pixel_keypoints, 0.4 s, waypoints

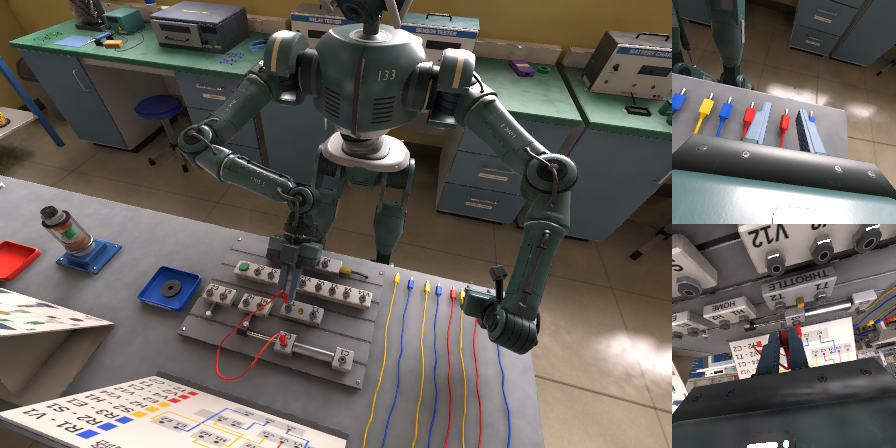R -108 153 690, -20 98 7, 96 21 -17, 13. L 345 164 748, 19 -11 98, 96 21 -16, 36. Base. Camera 710, 1 -67 -74

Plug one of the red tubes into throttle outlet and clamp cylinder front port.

R461524503446601501455604505 L657629500654605500630596500 B500500500
